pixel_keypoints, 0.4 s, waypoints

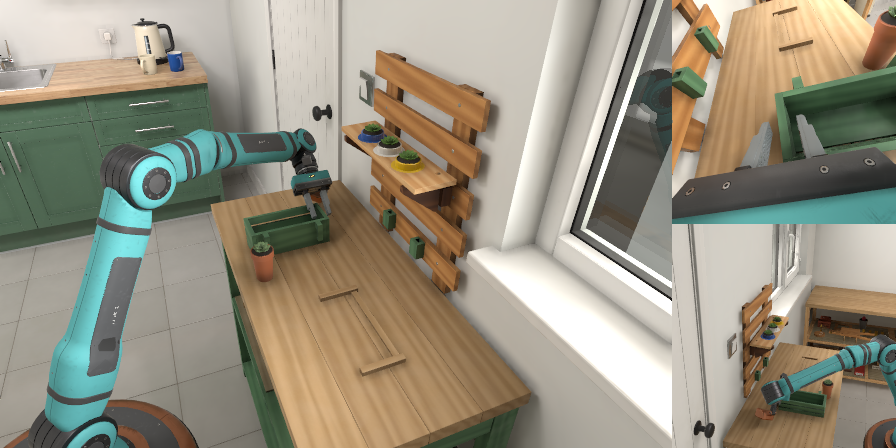R -44 -34 1348, 31 91 -28, -92 21 -33, 35. Base. Camera 767, 0 -84 -54

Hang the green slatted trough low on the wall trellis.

R472425498487478494481481502 B500500500
